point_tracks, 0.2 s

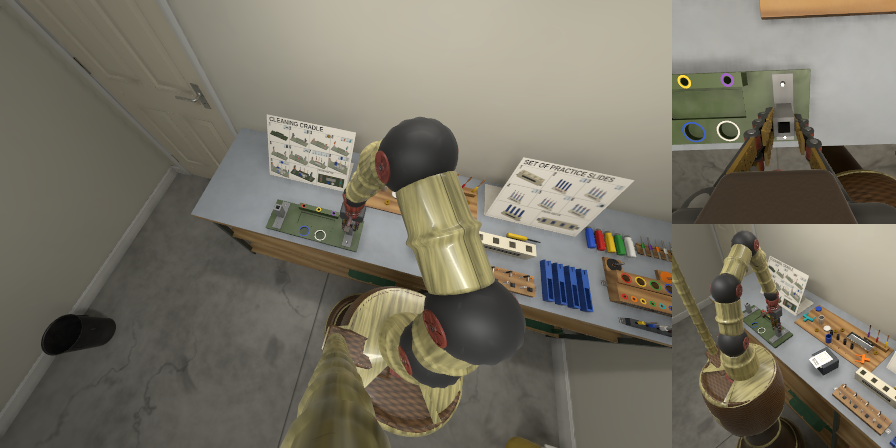R 64 12 992, 0 39 92, 96 24 -10, 30. Base. Camera 1014, 0 -39 -92
0: (351.3, 214.3, 0.882)
1: (344.0, 224.4, 0.995)
2: (354.9, 227.1, 0.990)
base: (0.000, 0.000, 0.000)

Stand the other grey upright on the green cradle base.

0: (351.4, 214.5, 0.883)
1: (342.3, 224.0, 0.997)
2: (356.7, 227.7, 0.990)
